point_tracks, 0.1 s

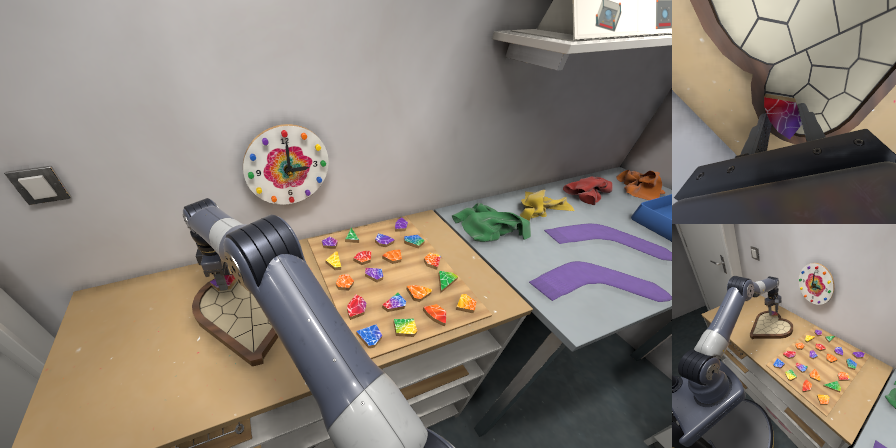R -315 156 853, 0 78 62, 16 61 -77, 42. Base. Camera 709, 0 -78 -63
0: (212.6, 246.9, 0.779)
1: (224.8, 270.1, 0.877)
2: (222.0, 286.6, 0.829)
base: (0.000, 0.000, 0.000)

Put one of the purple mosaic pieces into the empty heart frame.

0: (213.4, 249.0, 0.784)
1: (225.2, 273.1, 0.879)
2: (223.0, 287.0, 0.839)
